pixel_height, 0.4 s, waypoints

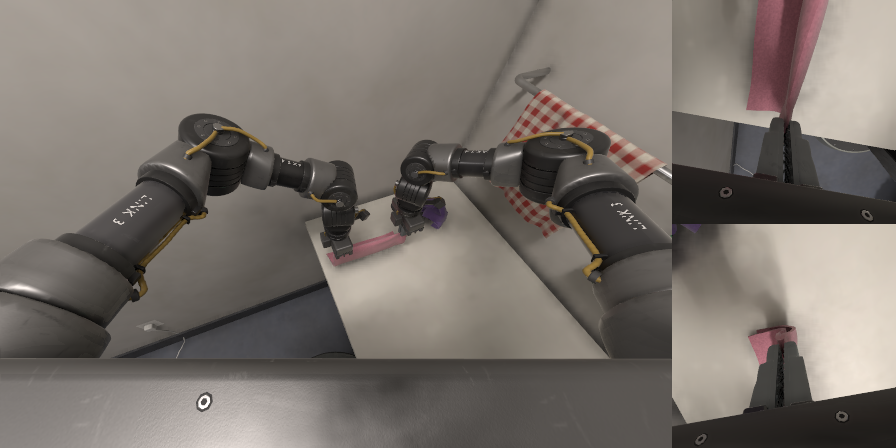R 214 669 425, 10 99 4, 33 0 -94, 3. L 4 668 348, 0 100 0, 33 0 -94, 4. Base. Head 0 56. Camera 760, 0 83 56, 100 0 0

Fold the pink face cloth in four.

R405244062500500500498 L341267063500500500496 B500500500
